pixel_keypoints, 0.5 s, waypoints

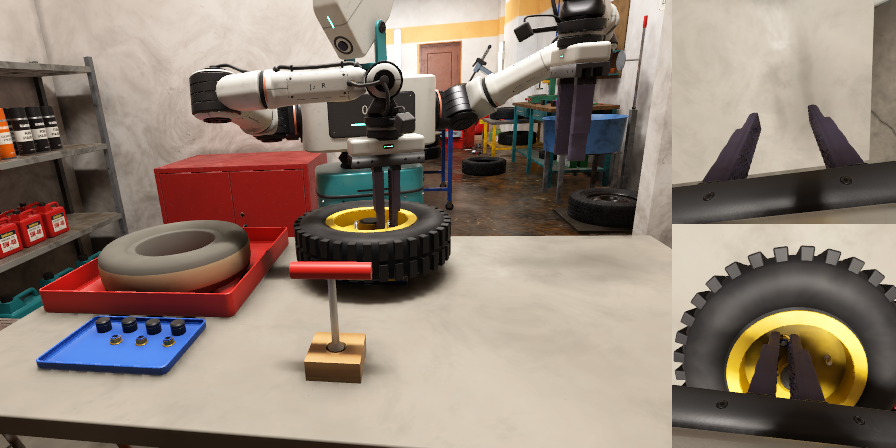R 95 6 809, 6 96 29, -99 9 -11, 12. L 396 -125 741, 6 95 29, 16 -30 94, 62. Base. Camera 1197, -6 -96 -29

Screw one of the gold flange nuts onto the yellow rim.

R548398497552492509547498485 L737277501723383501739393501 B500500500
